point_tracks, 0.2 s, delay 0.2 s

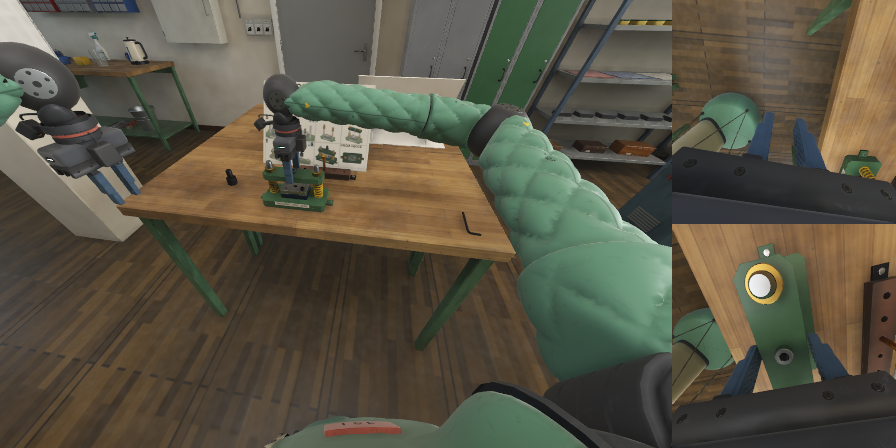R -128 -153 675, 0 73 69, 15 -68 72, 59. L -450 -65 478, 0 73 69, 30 -65 69, 26. Camera 1314, 0 -73 -69
0: (286.7, 132.1, 0.593)
1: (288.4, 179.2, 0.647)
2: (296.1, 165.6, 0.704)
10: (80.2, 137.0, 0.396)
11: (133.9, 186.9, 0.494)
12: (113.4, 198.9, 0.462)

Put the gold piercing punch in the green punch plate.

0: (286.1, 128.4, 0.586)
1: (287.3, 177.5, 0.636)
2: (296.3, 161.9, 0.702)
10: (80.8, 137.0, 0.396)
11: (134.3, 186.8, 0.495)
12: (113.8, 198.8, 0.463)
